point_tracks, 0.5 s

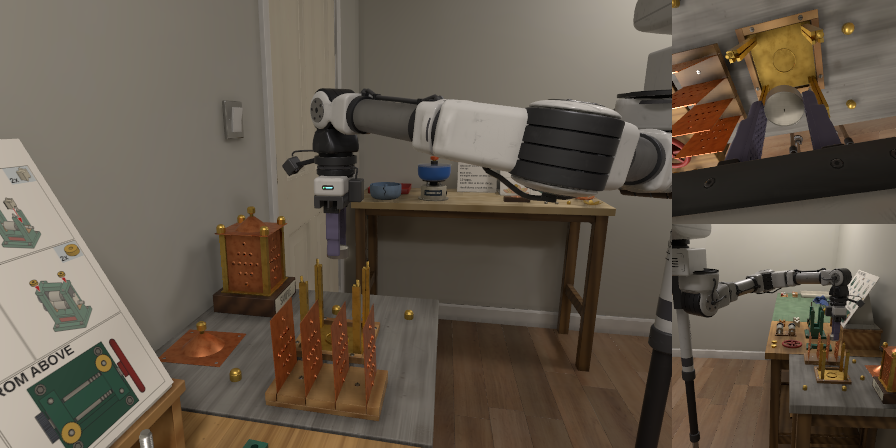R 1 36 757, 1 97 22, 22 -22 95, 37. Base. Camera 1188, -2 -97 -23
0: (334.9, 173.7, 0.730)
1: (332.0, 248.4, 0.730)
2: (339.3, 239.5, 0.784)
base: (0.000, 0.000, 0.000)

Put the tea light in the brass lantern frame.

0: (333.2, 218.6, 0.746)
1: (330.9, 290.9, 0.750)
2: (338.0, 280.2, 0.798)
